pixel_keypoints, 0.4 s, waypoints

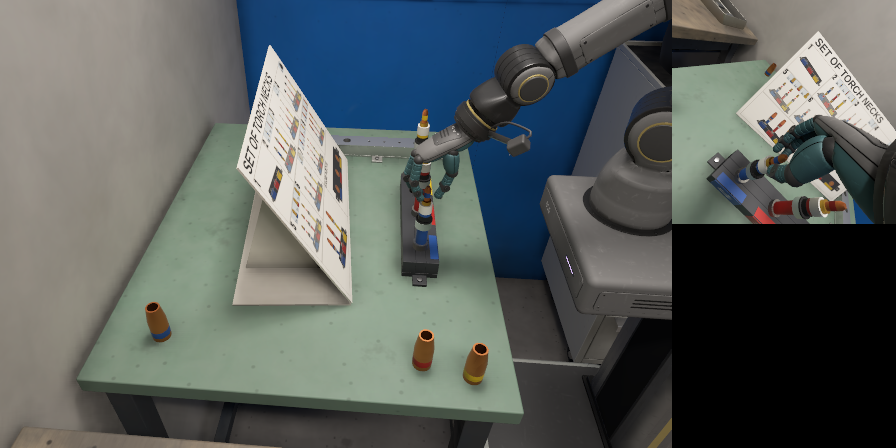R 147 -50 798, 0 77 64, -100 -2 4, 16, tips 12 25 105, 20 54 105, 5 54 105. Base. Camera 627, 0 -77 -64

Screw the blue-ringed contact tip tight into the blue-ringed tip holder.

R600349503600445515582457492t500500500i500500500m500500500
